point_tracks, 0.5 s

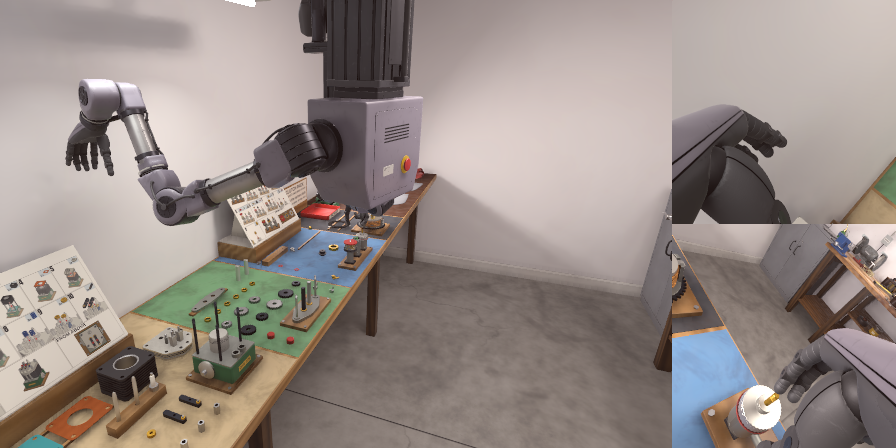R 91 -6 1888, -1 94 35, 99 -4 12, 45, tips 15 16 124, 23 75 125, 5 76 125, -11 40 66, -27 37 59. L -646 -152 1123, 0 94 35, 80 21 -56, 96, tips 15 12 123, 26 -105 124, 5 -106 125, -16 -106 122, -40 -102 103. Base. Camera 1618, 0 -94 -35
0: (355.3, 196.6, 1.846)
1: (347.7, 221.9, 1.884)
2: (361.6, 221.3, 1.892)
3: (0.015, 0.016, 0.124)
4: (0.023, 0.075, 0.125)
5: (0.005, 0.076, 0.125)
6: (-0.011, 0.040, 0.066)
7: (-0.027, 0.037, 0.059)
10: (90.1, 122.8, 1.081)
11: (109.5, 170.6, 1.090)
12: (89.4, 164.9, 1.155)
13: (0.015, 0.012, 0.123)
14: (0.026, -0.105, 0.124)
15: (0.005, -0.106, 0.125)
16: (-0.016, -0.106, 0.122)
17: (-0.040, -0.102, 0.103)
base: (0.000, 0.000, 0.000)

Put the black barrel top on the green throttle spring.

0: (327.6, 206.6, 1.840)
1: (322.9, 233.2, 1.861)
2: (332.3, 229.9, 1.900)
3: (0.015, 0.020, 0.124)
4: (0.023, 0.074, 0.125)
5: (0.005, 0.074, 0.125)
6: (-0.012, 0.040, 0.066)
10: (90.0, 122.7, 1.081)
11: (109.3, 170.5, 1.090)
12: (89.3, 164.8, 1.155)
